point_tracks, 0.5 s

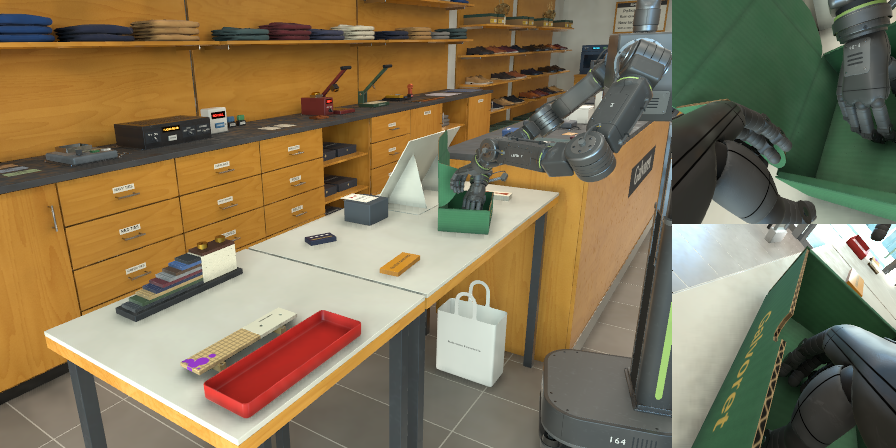R 483 -20 1839, 4 96 29, -48 27 -84, 49, tips 11 7 104, 18 70 105, 3 69 105, -11 68 102, -23 69 91. L 411 -98 1688, -6 90 44, 45 42 -79, 45, tips 12 -11 104, 19 -70 105, 3 -67 105, -10 -68 102, -23 -70 92. Base. Camera 1372, -3 -95 -31
0: (478.0, 182.9, 1.804)
1: (479.1, 214.6, 1.868)
2: (473.9, 219.9, 1.810)
3: (0.011, 0.007, 0.104)
4: (0.018, 0.070, 0.105)
5: (0.003, 0.069, 0.105)
6: (-0.011, 0.068, 0.102)
7: (-0.023, 0.069, 0.091)
10: (472.7, 155.4, 1.635)
11: (472.7, 195.8, 1.662)
12: (459.3, 188.0, 1.714)
13: (0.012, -0.011, 0.104)
14: (0.019, -0.070, 0.105)
15: (0.003, -0.067, 0.105)
16: (-0.010, -0.068, 0.102)
17: (-0.023, -0.070, 0.092)
base: (0.000, 0.000, 0.000)

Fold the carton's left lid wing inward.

0: (478.7, 186.1, 1.808)
1: (479.3, 218.5, 1.863)
2: (475.5, 222.4, 1.820)
3: (0.016, 0.027, 0.103)
4: (0.018, 0.066, 0.105)
5: (0.004, 0.069, 0.107)
6: (-0.011, 0.068, 0.103)
10: (491.6, 155.5, 1.635)
11: (493.4, 196.0, 1.656)
12: (480.2, 189.2, 1.710)
14: (0.018, -0.068, 0.105)
15: (0.003, -0.068, 0.105)
16: (-0.010, -0.069, 0.102)
